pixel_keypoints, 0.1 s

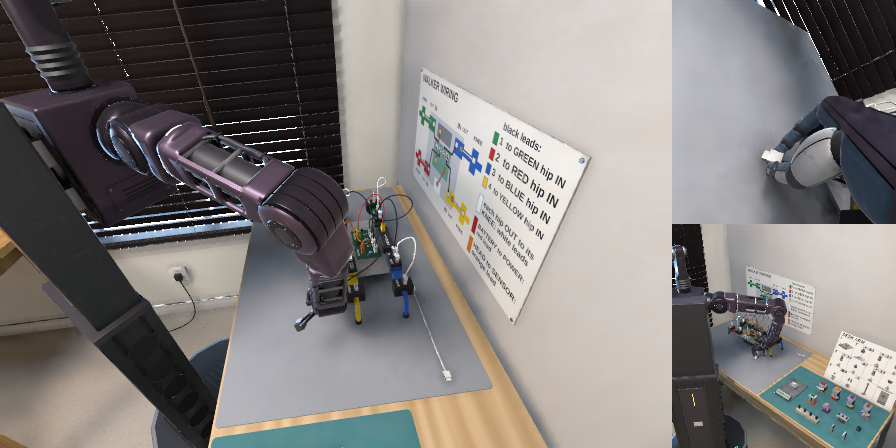R -26 203 784, 23 64 73, -43 -61 66, 2, tips 13 28 104, 13 49 105, 5 37 61, -8 33 55, -18 33 49. Base. Camera 646, -8 -80 -60

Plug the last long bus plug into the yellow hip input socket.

R476581500490619503488613497t503520492i504481492m500500497r500500498l501500498 B500500500
